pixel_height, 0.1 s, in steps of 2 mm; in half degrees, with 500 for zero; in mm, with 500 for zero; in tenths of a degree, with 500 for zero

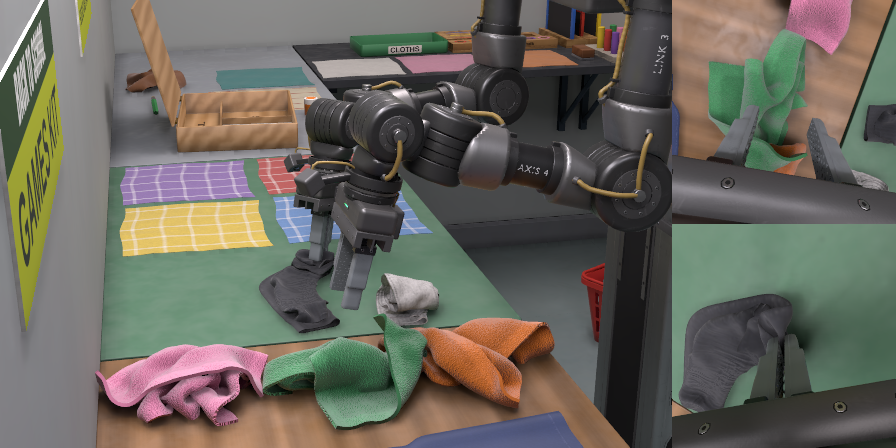R -36 608 1534, -15 97 -19, 52 24 82, 4. L 5 510 1163, -24 97 -6, -24 0 97, 48. Base. Camera 1437, 0 34 94, 100 1 0

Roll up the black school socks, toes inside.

R316248419508500497497 L344289463 B500500500
